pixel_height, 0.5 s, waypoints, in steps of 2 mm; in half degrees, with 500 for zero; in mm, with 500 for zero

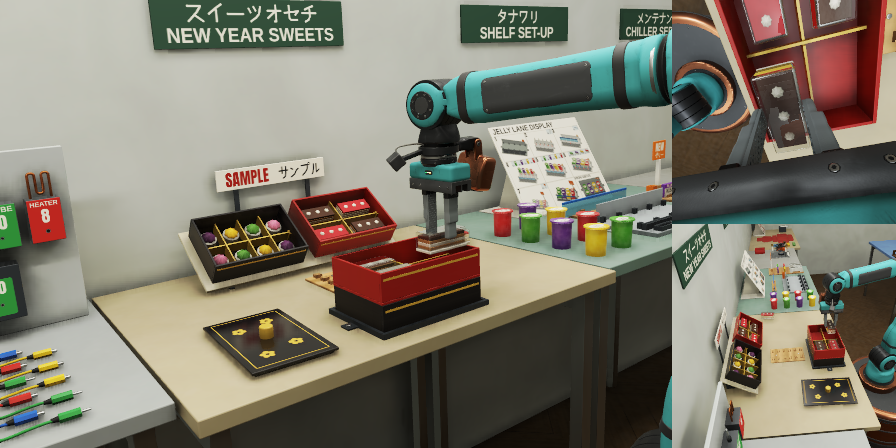R 173 257 1065, 0 100 0, -55 0 84, 39. Camera 1246, -1 22 98, 100 7 0

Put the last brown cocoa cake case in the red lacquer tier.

R440256469500500500496
